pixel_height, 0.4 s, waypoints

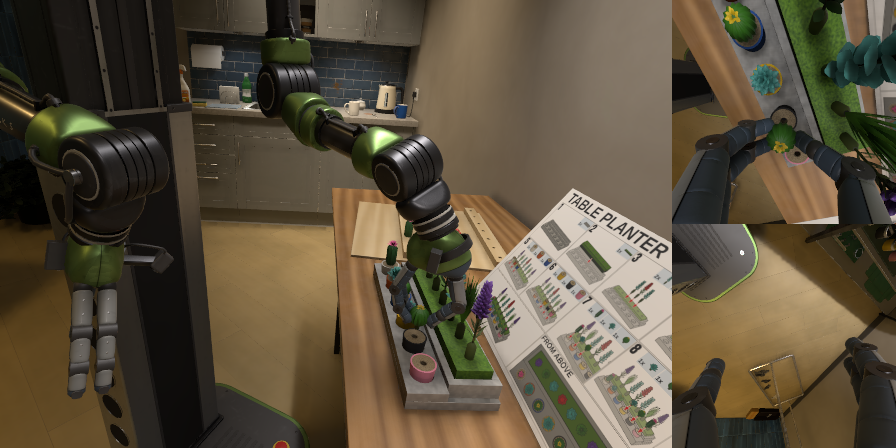R -281 334 344, -9 93 -35, 62 -22 -76, 126, tips 0 -75 146, 12 74 147, -12 74 147. L 157 353 476, -6 100 3, 90 7 -42, 19, tips 0 18 144, 12 -19 146, -12 -18 146. Base. Camera 453, 3 40 92, 100 -6 0

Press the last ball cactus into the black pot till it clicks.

R083351119i500500500m500500500 L419318091500500500485t500480491i500519492m500517493 B500500500
